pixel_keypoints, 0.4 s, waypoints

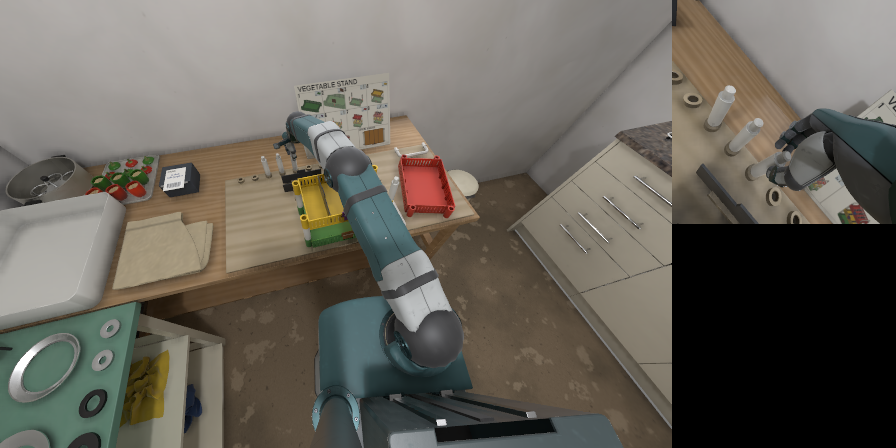R -182 -289 966, 0 54 84, -42 -76 49, 27, tips 15 27 124, 24 69 125, 6 68 125. Base. Head -4 58. Camera 766, 0 -54 -84

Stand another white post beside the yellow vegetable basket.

R452364516459407511454394517t500497500i500500500m500500500 B500500500
